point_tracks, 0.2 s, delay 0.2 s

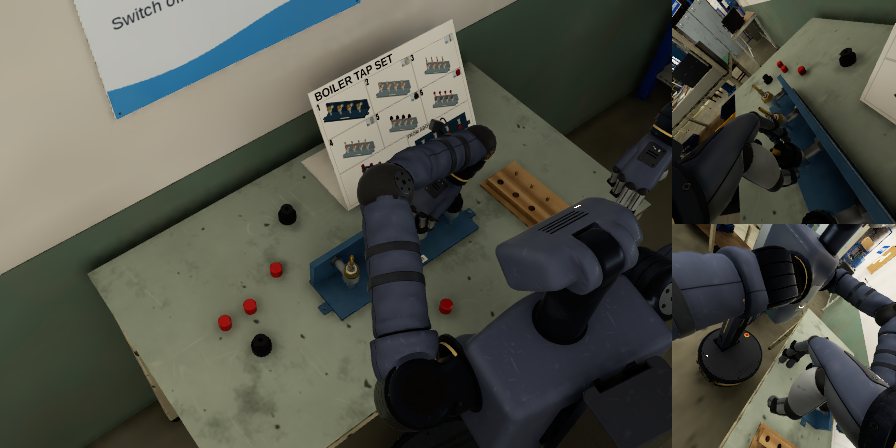R 550 -35 1317, 0 59 81, -70 57 -42, 53, tips 15 13 124, 24 81 125, 6 81 125, -10 40 66, -22 39 60. L 182 -7 1521, -1 58 81, 82 -46 34, 39, tips 16 -18 125, 24 -72 126, 6 -72 125, -10 -40 66, -22 -39 60. Base. Camera 2139, 0 -58 -81
0: (653.9, 161.7, 1.220)
1: (640.3, 193.1, 1.333)
2: (619.6, 215.2, 1.302)
3: (0.015, 0.013, 0.124)
4: (0.024, 0.081, 0.125)
5: (0.006, 0.081, 0.125)
6: (-0.010, 0.040, 0.066)
7: (-0.022, 0.039, 0.060)
10: (425.9, 184.6, 1.424)
11: (430.4, 213.6, 1.531)
12: (409.0, 225.9, 1.511)
13: (0.016, -0.018, 0.125)
14: (0.024, -0.072, 0.126)
15: (0.006, -0.072, 0.125)
16: (-0.010, -0.040, 0.066)
17: (-0.022, -0.039, 0.060)
base: (0.000, 0.000, 0.000)

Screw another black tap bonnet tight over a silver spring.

0: (654.0, 161.9, 1.220)
1: (640.4, 193.2, 1.333)
2: (619.6, 215.4, 1.302)
7: (-0.021, 0.039, 0.060)
10: (425.6, 185.0, 1.424)
11: (428.8, 219.4, 1.523)
12: (410.2, 220.7, 1.521)
13: (0.017, -0.046, 0.117)
14: (0.022, -0.058, 0.122)
15: (0.006, -0.061, 0.122)
16: (-0.010, -0.040, 0.062)
17: (-0.020, -0.039, 0.057)
